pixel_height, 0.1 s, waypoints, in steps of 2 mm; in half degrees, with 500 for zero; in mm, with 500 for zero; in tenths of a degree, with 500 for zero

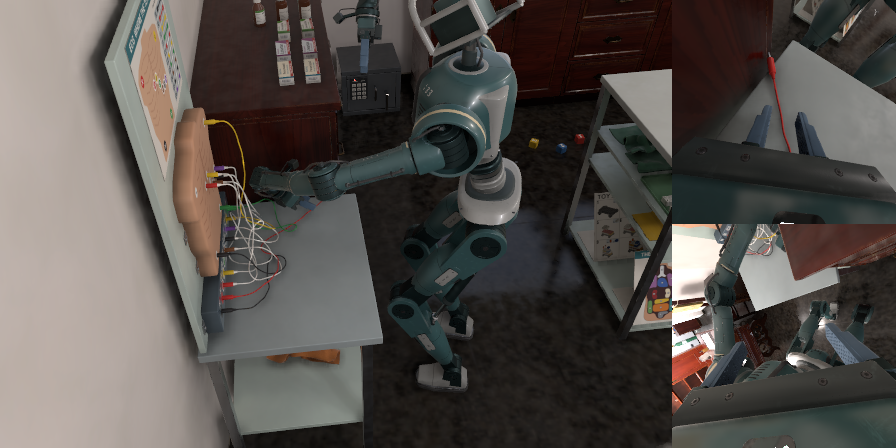R 43 851 1584, -10 80 -59, 3 59 80, 110. L -141 1252 1461, 60 74 32, 46 1 -89, 34. Base. Camera 2028, -3 68 73, 100 4 0

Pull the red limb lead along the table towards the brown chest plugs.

R363065589501500500500 L309205381500494499488 B500500500
